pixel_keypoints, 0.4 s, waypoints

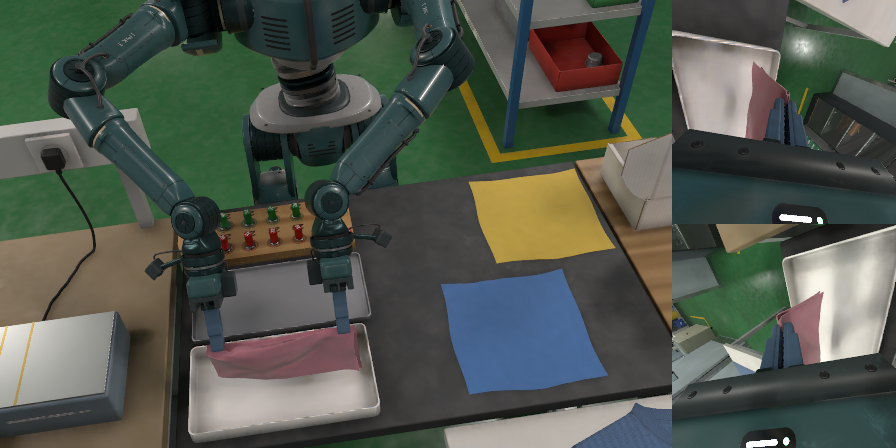R -194 194 1125, 13 97 19, -6 -18 98, 3. L 11 165 1129, 13 98 18, 5 17 -98, 3. Base. Camera 1097, -7 -69 -72

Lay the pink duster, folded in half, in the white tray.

R377630532386740509387736505 L500604531509713508510710504 B500500500
